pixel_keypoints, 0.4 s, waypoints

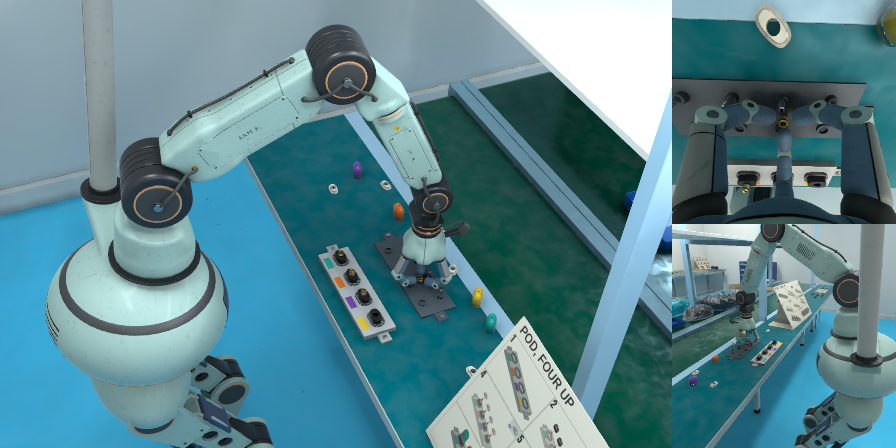R 176 118 1821, -1 72 69, -10 68 -72, 21, tips 0 -18 132, 16 9 132, -16 10 132. Base. Camera 1348, 1 -73 -69

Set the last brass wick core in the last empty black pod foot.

R587522501583575499582592503t500505500i496498500m504497500 B500500500
